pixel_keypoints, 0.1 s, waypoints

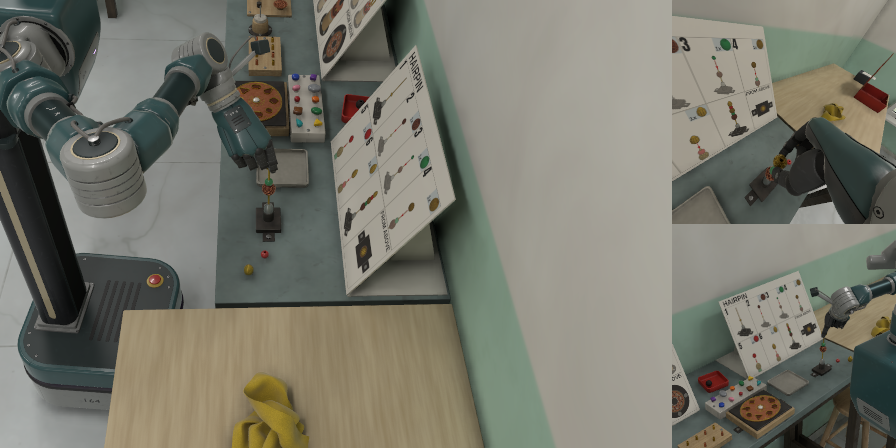R -125 -113 1292, 20 52 83, 49 68 -54, 8, tips 15 31 124, 15 62 125, 7 45 63, -10 43 56, -22 42 51. Base. Camera 1069, 8 -66 -75

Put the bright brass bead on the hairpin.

R411352508429408506434419509t500509498i501491498m500500500r500500500l500500500 B500500500
